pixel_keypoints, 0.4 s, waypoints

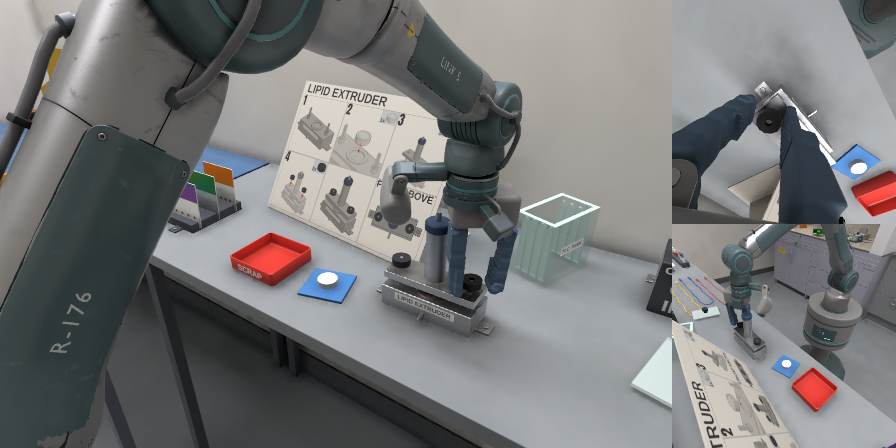R 179 86 661, 4 88 47, -100 1 7, 36. Camera 473, -4 -88 -47

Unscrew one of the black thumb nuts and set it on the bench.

R635477493641586502613593487
